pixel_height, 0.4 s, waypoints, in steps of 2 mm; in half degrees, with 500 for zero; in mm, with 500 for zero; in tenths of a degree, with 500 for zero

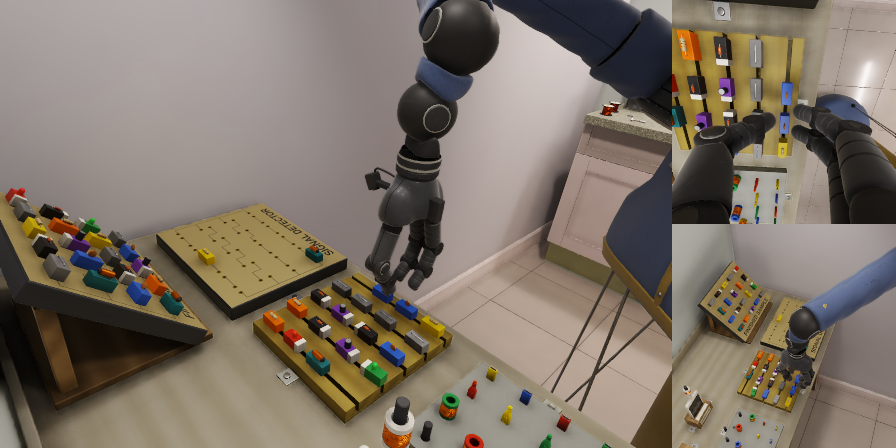R 126 401 582, 0 100 0, 74 0 67, 21, tips 0 -23 177, 15 21 178, -15 21 178. Base. Camera 1261, 3 47 88, 100 -7 0

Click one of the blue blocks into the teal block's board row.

R410286427501500498501t500500500i500500500m500499500 B500500500
